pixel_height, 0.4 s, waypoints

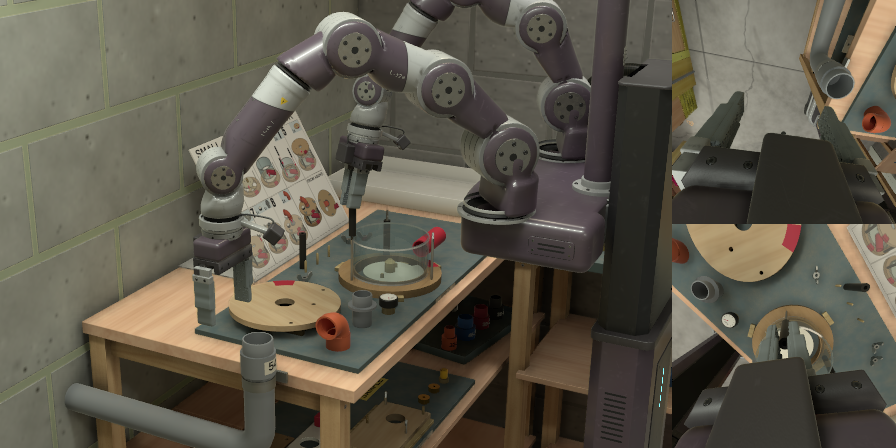R 29 675 2026, -19 98 -12, -53 0 85, 14. L -177 697 1564, 0 100 0, 47 0 88, 94. Base. Camera 876, 0 34 94, 100 0 0

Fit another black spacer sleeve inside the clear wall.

R350204192500500500486 L224304179500500500500 B500500500
